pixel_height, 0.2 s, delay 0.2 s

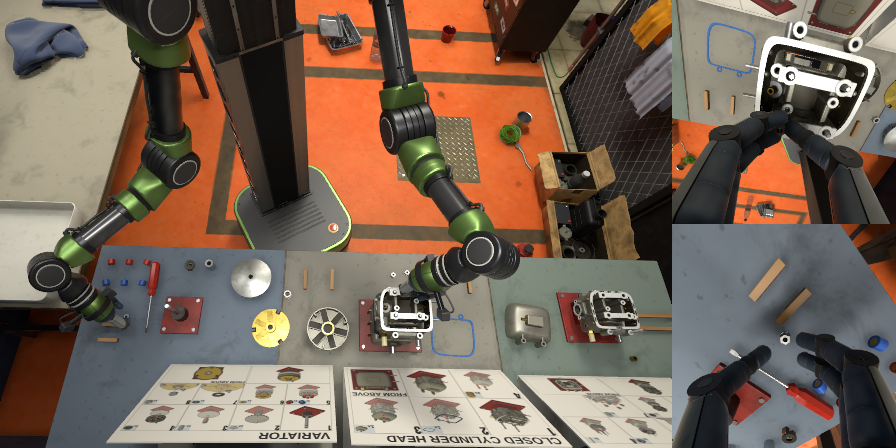R -520 1030 190, 0 100 0, -74 0 67, 25, tips 0 -22 145, 12 20 147, -12 20 147. L 218 829 208, 0 100 0, -99 0 -10, 0, tips 0 9 146, 12 -5 145, -12 -9 147. Base. Camera 1080, 4 91 41, 100 -4 0

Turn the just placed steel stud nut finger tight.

R119314050500500500501t500500501i500500500m500500500 L419291252501437499515t500508500i500488501m500494500 B500500500
